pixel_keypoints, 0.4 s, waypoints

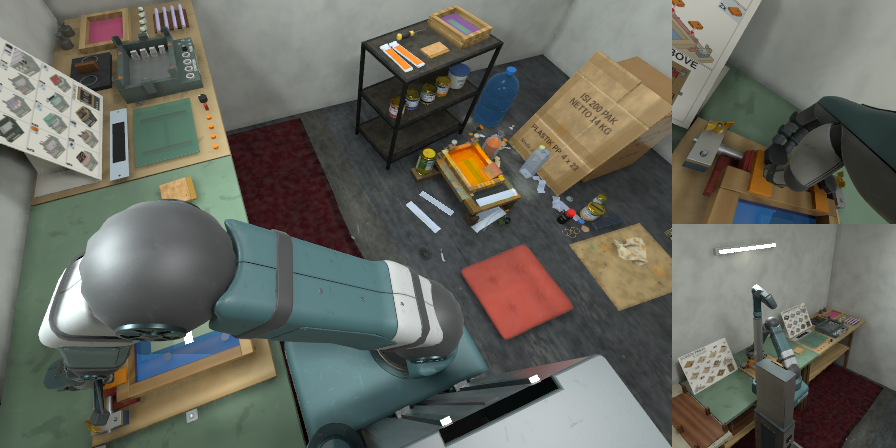R -475 308 620, -8 52 85, -100 1 -9, 26, tips 15 25 124, 24 66 125, 6 65 125. Base. Camera 766, 0 -50 -87

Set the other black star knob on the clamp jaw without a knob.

R216720491267730491250730494t500507498i499498500m500496499 B500500500
